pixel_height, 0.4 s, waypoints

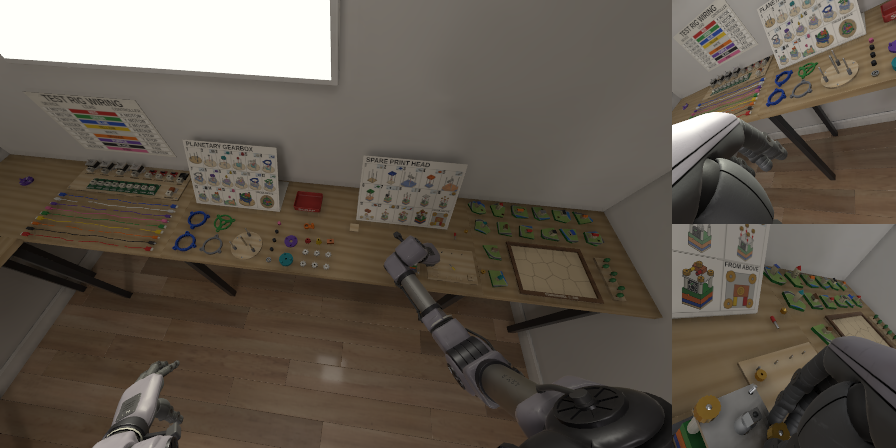R 317 857 376, -1 100 1, 92 1 40, 10, tips 15 34 124, 22 59 125, 5 60 126, -11 41 59, -27 38 54. L -380 690 -34, 0 100 0, 47 0 -88, 96, tips 15 12 123, 26 -105 124, 5 -106 125, -16 -106 122, -40 -102 103. Base. Head -28 58. Camera 961, 0 85 53, 100 0 0

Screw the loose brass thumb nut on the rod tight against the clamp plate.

R418258104499596499490t502511497i499494498m500493497r500502497l500502497 L173391271500500500500 B500500500
